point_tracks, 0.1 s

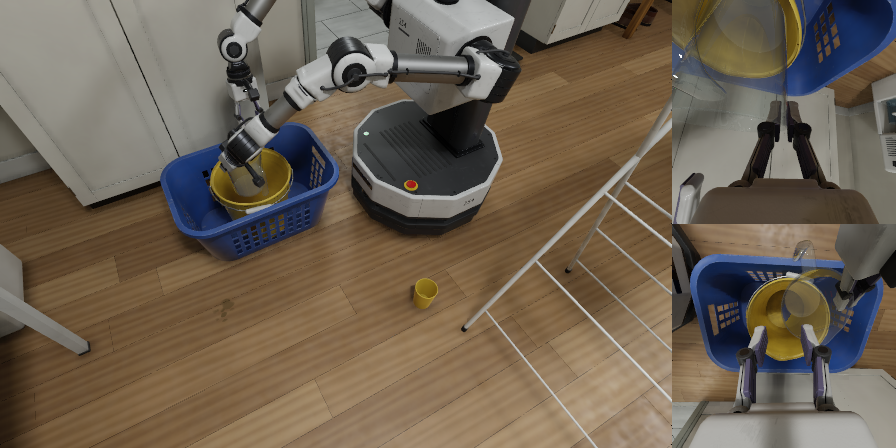R -248 -293 1138, 8 74 67, -84 41 -36, 42. L -324 -172 1152, -46 11 88, -66 63 -42, 6. Camera 1254, 0 -60 -80
0: (240.5, 82.5, 1.057)
1: (260.0, 119.4, 1.149)
2: (240.6, 126.1, 1.127)
10: (235.4, 154.2, 1.047)
11: (222.3, 167.3, 1.147)
12: (229.2, 162.3, 1.158)

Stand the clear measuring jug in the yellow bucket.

0: (241.1, 84.1, 1.060)
1: (260.4, 120.7, 1.152)
2: (241.1, 127.5, 1.130)
10: (235.3, 154.3, 1.046)
11: (223.1, 166.7, 1.148)
12: (228.4, 162.9, 1.156)
